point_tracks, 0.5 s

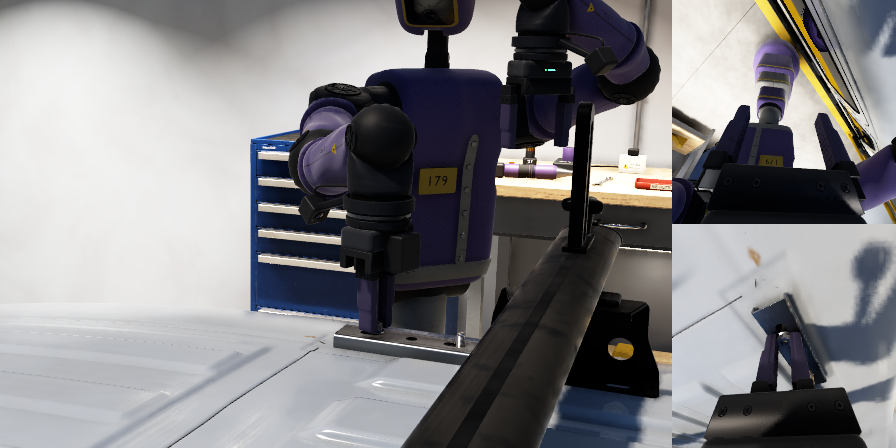R 39 92 877, -2 98 19, 65 -13 75, 12. L 244 -106 1082, -2 98 20, -91 7 -41, 68. Camera 1295, 2 -98 -20
0: (378.1, 196.4, 0.854)
1: (364.4, 319.2, 0.865)
2: (384.3, 312.4, 0.889)
10: (540.5, 36.7, 1.059)
11: (504.4, 137.8, 1.065)
12: (563.4, 135.9, 1.100)

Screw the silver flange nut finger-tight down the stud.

0: (378.4, 196.1, 0.853)
1: (369.8, 322.4, 0.854)
2: (379.6, 308.9, 0.899)
10: (540.6, 36.7, 1.059)
11: (504.5, 137.8, 1.065)
12: (563.5, 135.8, 1.100)
